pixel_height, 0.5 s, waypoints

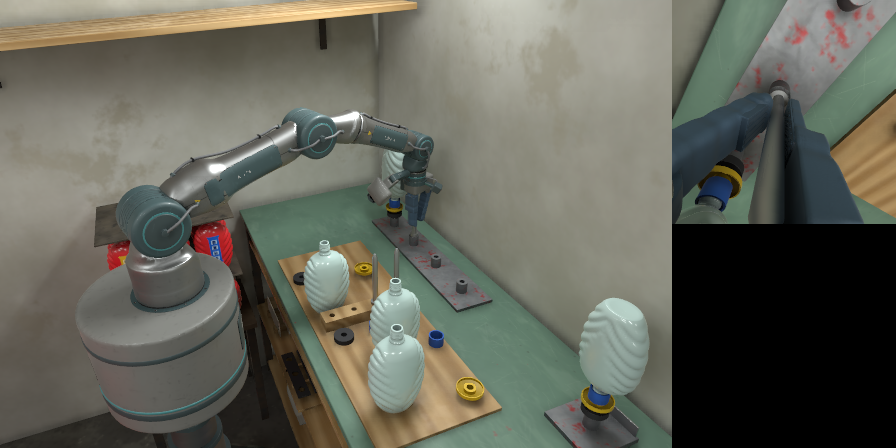R 204 768 1374, 0 100 1, -76 1 -64, 13. Base. Camera 867, -2 49 87, 100 5 0

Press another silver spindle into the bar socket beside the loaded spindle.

R412228071499500500487 B500500500
